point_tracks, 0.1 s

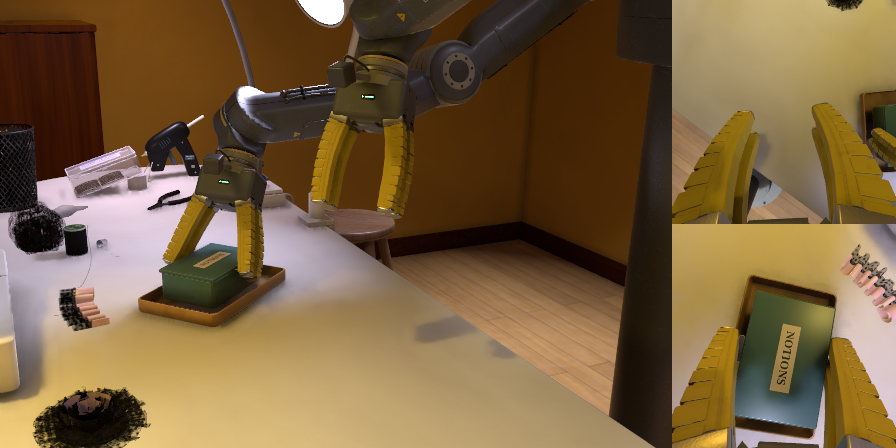R -181 68 1105, -20 95 -25, -95 -12 30, 94. L 25 -21 917, -18 98 -11, -91 -12 40, 64. Camera 425, 1 -96 -29
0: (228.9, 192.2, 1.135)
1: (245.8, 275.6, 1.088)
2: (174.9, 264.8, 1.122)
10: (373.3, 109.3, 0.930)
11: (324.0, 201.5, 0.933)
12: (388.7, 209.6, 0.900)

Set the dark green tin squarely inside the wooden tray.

0: (229.2, 195.4, 1.136)
1: (242.9, 278.5, 1.091)
2: (178.0, 268.4, 1.122)
10: (373.5, 109.3, 0.930)
11: (324.3, 201.5, 0.933)
12: (388.6, 209.5, 0.900)
